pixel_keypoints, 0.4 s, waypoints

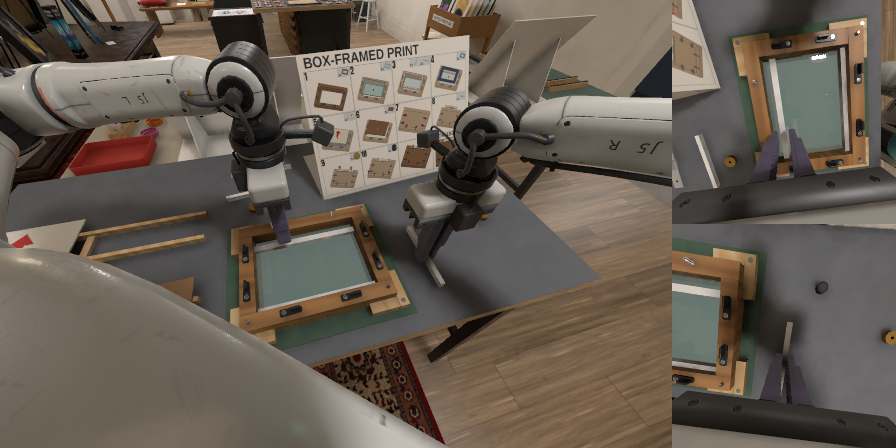R 171 55 471, 0 64 77, 97 -20 17, 8. L -100 14 463, 0 64 76, 26 74 -62, 19. Base. Camera 425, 0 -64 -77

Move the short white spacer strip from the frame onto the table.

R606486529574552520597543527 L433438507448523506445500506 B500500500
